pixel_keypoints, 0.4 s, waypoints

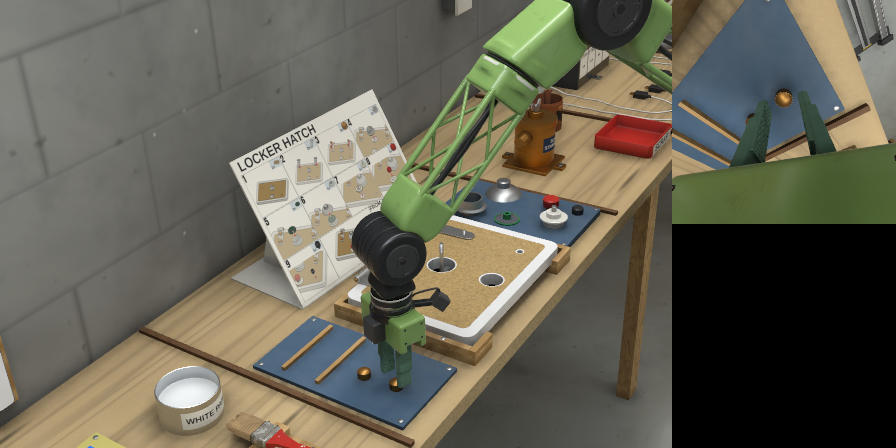R 96 246 1504, 8 87 49, 52 38 -77, 36. Base. Camera 979, -7 -87 -48

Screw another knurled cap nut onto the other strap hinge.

R555650506549727506569754506 B500500500
